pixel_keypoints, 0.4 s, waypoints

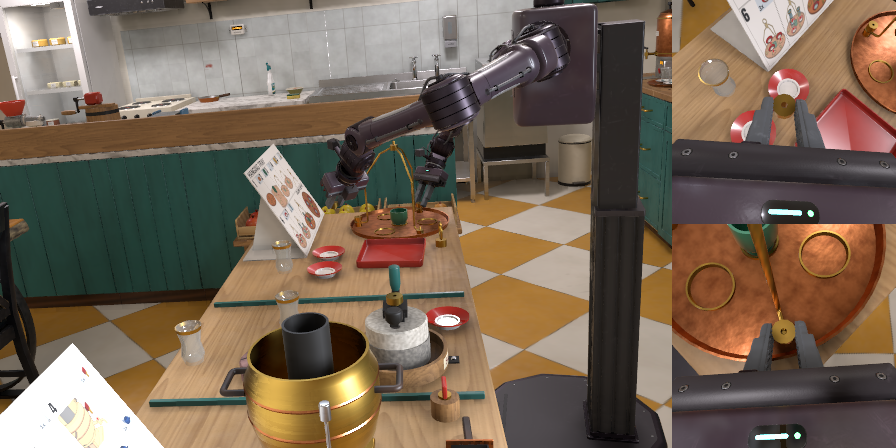R 283 -72 2173, -38 91 -14, -67 -17 73, 23. L -3 -58 1704, -26 51 82, 88 -23 42, 22. Base. Camera 651, -10 -95 -30

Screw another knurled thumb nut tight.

R603423475583469499583465499 L510427500503464499492468501 B500500500
